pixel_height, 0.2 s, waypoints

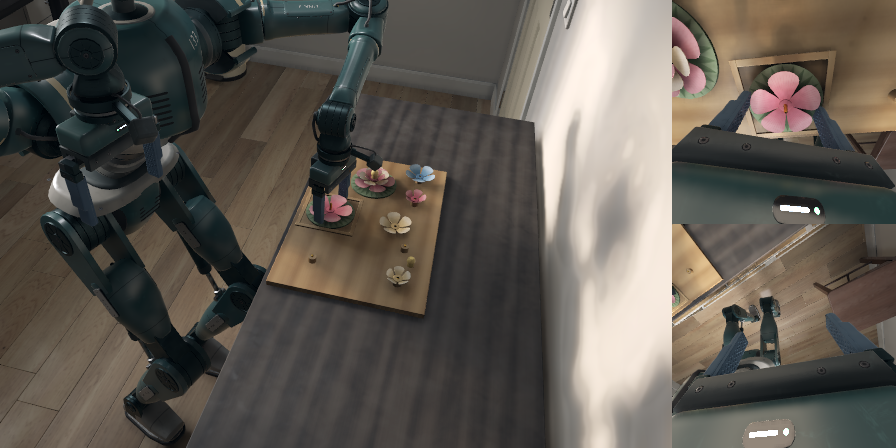R -256 500 611, 0 100 0, -49 0 -87, 110. L 33 797 955, 1 100 -1, -52 0 -85, 88. Base. Camera 832, 4 67 75, 100 -5 0

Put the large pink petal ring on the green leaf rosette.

L330204035500500500509
